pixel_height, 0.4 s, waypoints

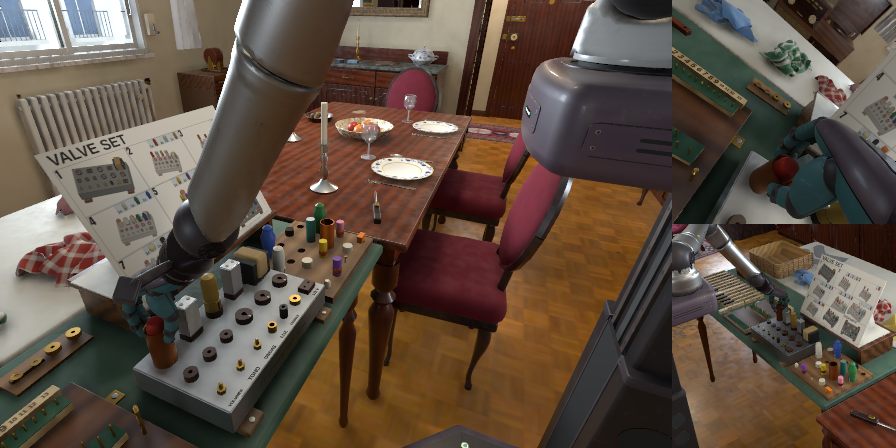R -266 431 427, -2 100 -1, -92 -2 40, 28, tips 15 25 124, 24 68 125, 6 68 124, -10 43 56, -22 42 51. Base. Camera 558, 1 49 87, 100 -2 0

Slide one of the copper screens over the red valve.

R157328130500500499485t505541482i497479493m500482493r500500500l500500500
